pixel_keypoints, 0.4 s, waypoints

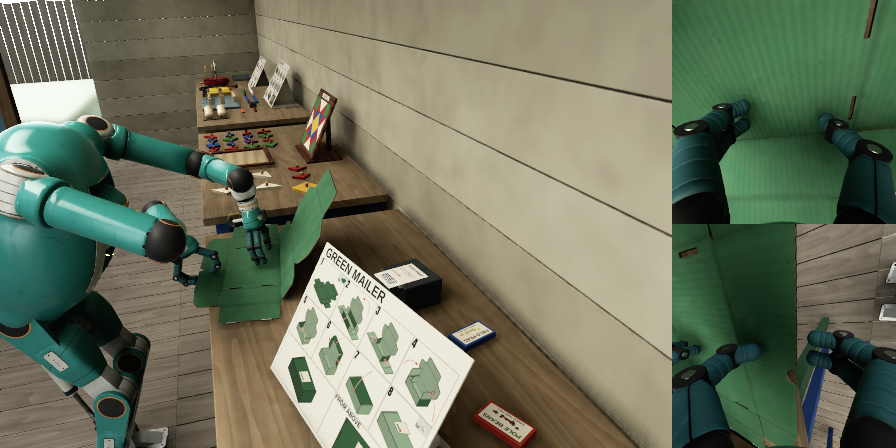R -378 155 1421, 46 78 42, -88 47 11, 45, tips 0 -32 129, 12 31 130, -12 31 130. L -218 86 1488, 24 90 36, 13 -39 91, 76, tips 0 47 146, 12 -45 147, -12 -46 146. Base. Camera 1500, -3 -91 -42

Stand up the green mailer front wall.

R353529503385569503368583503t500499501i500500500m500500500 L416491503433532506424556501t500499499i500496500m500501500 B501500500
